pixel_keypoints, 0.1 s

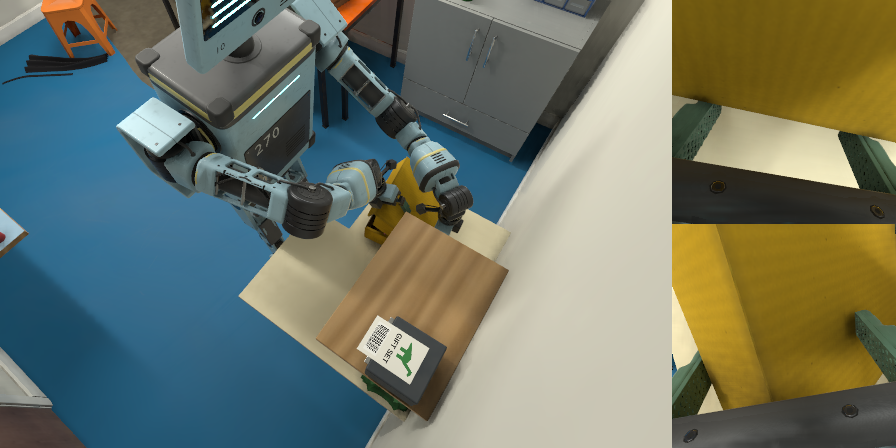R 176 -53 1220, 46 43 78, 79 21 -58, 110. L 337 37 1233, 3 48 88, 48 -78 41, 96. Base. Camera 1936, -3 -46 -89

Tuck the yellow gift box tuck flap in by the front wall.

R544447499539470497572482504 L611488500609495500596537500 B500500500
